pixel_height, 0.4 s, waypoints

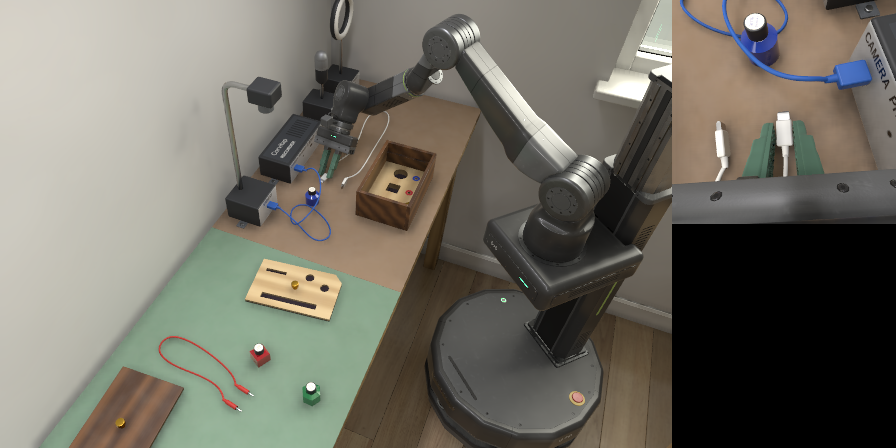R -27 1114 1219, -30 79 -54, -87 1 50, 17. Base. Camera 1133, 0 74 68, 100 0 0

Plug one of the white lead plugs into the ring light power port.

R325172019500500501497
